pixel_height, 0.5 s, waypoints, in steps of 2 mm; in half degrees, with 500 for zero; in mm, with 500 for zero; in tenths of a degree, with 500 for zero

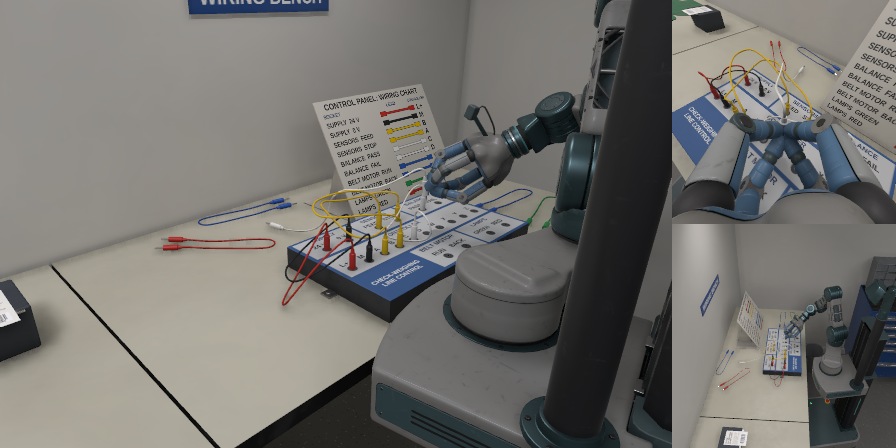R 198 351 972, -81 57 13, 48 53 70, 4, tips 0 -14 155, 13 0 154, 0 9 153, -8 0 152. Base. Camera 1317, 0 41 91, 100 0 0

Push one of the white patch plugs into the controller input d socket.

R436211457500500499496t500519488i471500479m500475481r524500482 B501500500
